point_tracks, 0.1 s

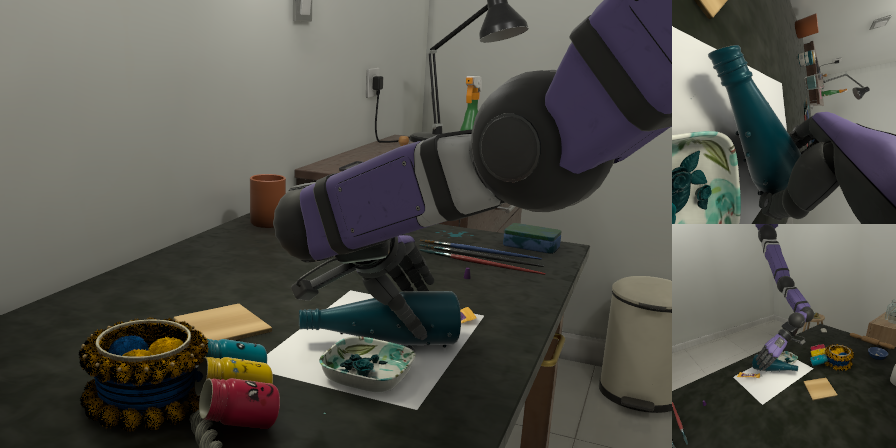R 97 116 939, 56 76 32, -9 -32 94, 62, tips 15 8 123, 21 85 123, 4 85 123, -13 80 120, -28 80 107. Base. Camera 399, 3 -96 -27
0: (358.8, 242.7, 0.901)
1: (416.5, 327.6, 0.900)
2: (404.4, 299.6, 0.977)
3: (0.015, 0.008, 0.123)
4: (0.021, 0.085, 0.123)
5: (0.004, 0.085, 0.123)
6: (-0.013, 0.080, 0.120)
7: (-0.028, 0.080, 0.107)
base: (0.000, 0.000, 0.000)

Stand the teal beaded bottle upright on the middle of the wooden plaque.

0: (362.2, 234.7, 0.899)
1: (415.8, 319.0, 0.906)
2: (405.9, 296.3, 0.969)
3: (0.018, 0.046, 0.113)
4: (0.020, 0.061, 0.121)
5: (0.004, 0.073, 0.121)
6: (-0.012, 0.076, 0.119)
